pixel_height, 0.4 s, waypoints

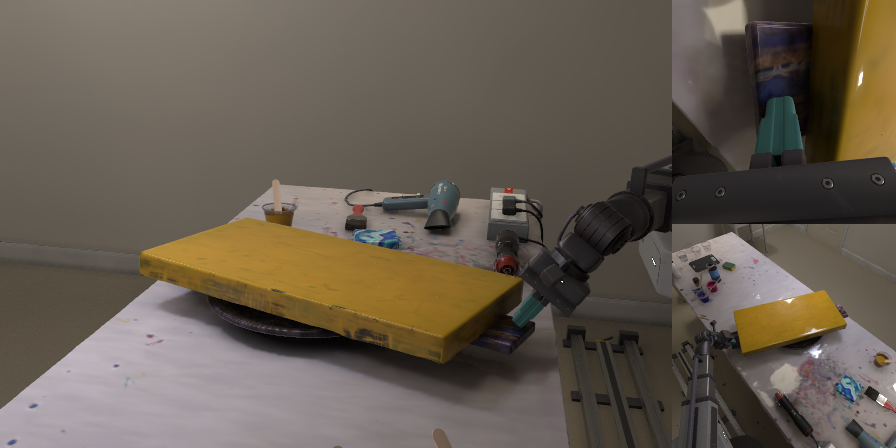R 306 487 1188, -58 81 4, -77 -57 31, 0. Base. Camera 567, 1 28 96, 100 -3 0

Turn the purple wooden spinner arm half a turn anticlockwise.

R526294078512512496500 B500501500
